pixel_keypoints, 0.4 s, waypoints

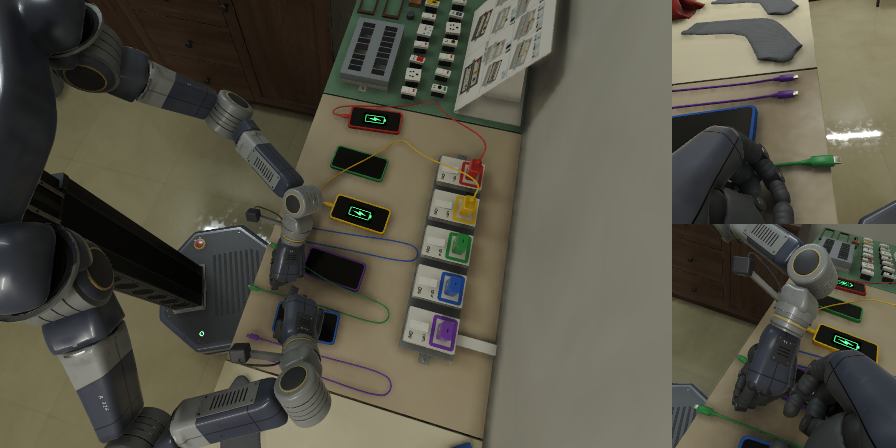R -109 185 757, -38 22 90, 27 -90 34, 10, tips 17 28 107, 18 65 108, 6 43 75, -10 40 66, -22 39 60. L -161 128 938, -40 35 84, -7 -93 36, 0, tips 17 -40 106, 20 -52 107, 6 -44 68, -10 -42 60, -22 -40 54. Base. Camera 920, -4 -36 -93

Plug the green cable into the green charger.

R435637499420645500424627498t501500500m500500501r500500500l500500500 L451555510437569509437580509t500500499i500498500m500500500r500500501l501500501 B500500500
